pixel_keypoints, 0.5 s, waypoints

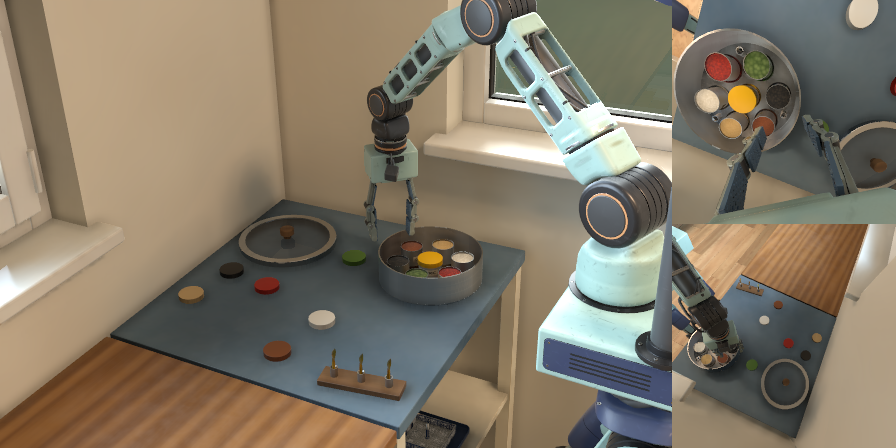R 115 6 1864, 4 86 50, -97 15 -18, 66. Base. Camera 990, -5 -88 -47

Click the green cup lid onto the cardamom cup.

R517426523541502514497503528 B500500500
